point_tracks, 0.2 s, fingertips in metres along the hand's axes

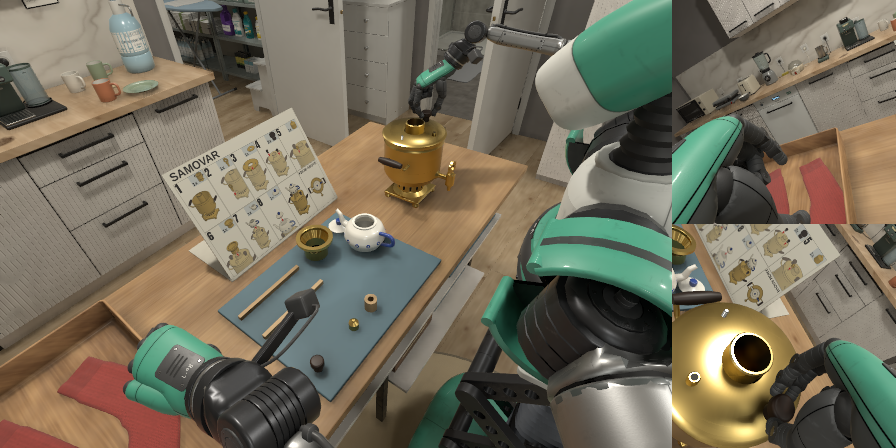R 257 -314 1041, 8 76 64, -99 1 10, 20, tips 14 31 124, 24 64 125, 6 67 125, -10 40 61, -21 40 55. L -190 171 464, -28 43 86, 86 51 3, 32, tips 16 -14 124, 15 -79 126, 6 -44 74, -10 -40 66, -21 -39 60. Base. Camera 699, -6 -76 -65
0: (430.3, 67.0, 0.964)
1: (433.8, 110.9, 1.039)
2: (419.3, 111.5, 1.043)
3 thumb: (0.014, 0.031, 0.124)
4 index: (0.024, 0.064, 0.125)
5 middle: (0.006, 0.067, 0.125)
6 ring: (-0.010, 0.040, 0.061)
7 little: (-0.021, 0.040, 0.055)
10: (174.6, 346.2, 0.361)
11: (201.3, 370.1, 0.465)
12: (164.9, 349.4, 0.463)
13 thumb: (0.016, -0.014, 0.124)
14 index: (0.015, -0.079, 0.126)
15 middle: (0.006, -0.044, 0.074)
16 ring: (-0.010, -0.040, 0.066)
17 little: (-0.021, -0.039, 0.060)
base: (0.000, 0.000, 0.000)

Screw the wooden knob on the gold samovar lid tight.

0: (430.0, 67.5, 0.964)
1: (430.1, 112.4, 1.035)
2: (421.8, 111.0, 1.046)
3 thumb: (0.017, 0.042, 0.121)
4 index: (0.023, 0.057, 0.124)
5 middle: (0.006, 0.060, 0.123)
6 ring: (-0.010, 0.041, 0.058)
7 little: (-0.021, 0.040, 0.053)
10: (174.1, 346.1, 0.361)
11: (201.0, 370.1, 0.465)
12: (164.5, 349.4, 0.463)
16 ring: (-0.010, -0.040, 0.065)
17 little: (-0.021, -0.039, 0.059)
